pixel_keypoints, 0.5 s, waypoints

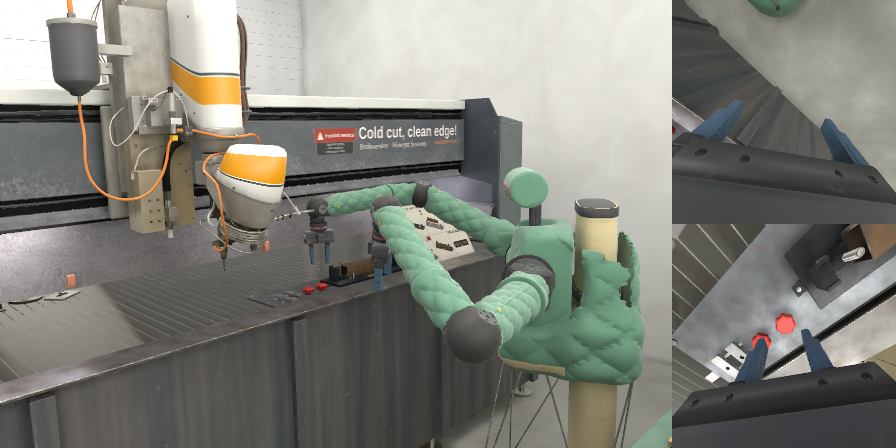R -64 144 2288, 4 99 16, 96 -8 28, 48. L 137 157 1685, -1 94 35, -30 33 -89, 110. Base. Camera 613, -3 -99 -15

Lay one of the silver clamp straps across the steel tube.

R463521471457569466472565476 L547522499540594500551566500 B500499500
